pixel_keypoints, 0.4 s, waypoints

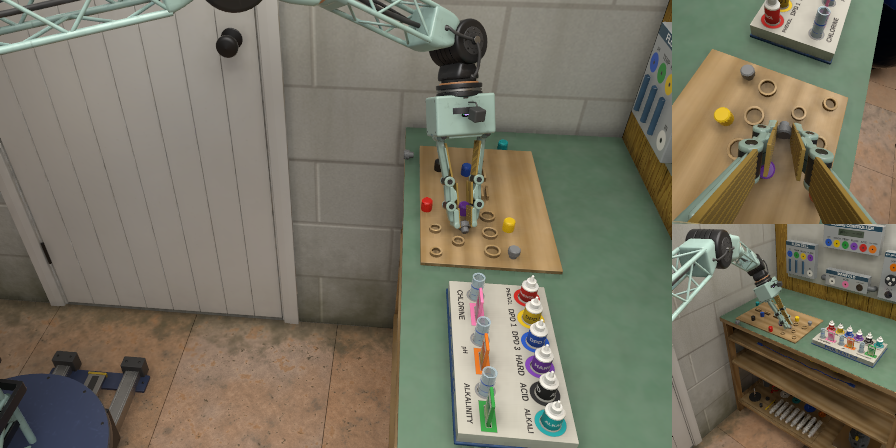R 259 -18 1241, 7 98 17, -99 9 -10, 21. Camera 821, 0 -77 -64

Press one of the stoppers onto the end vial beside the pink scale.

R626375472634465473623466474
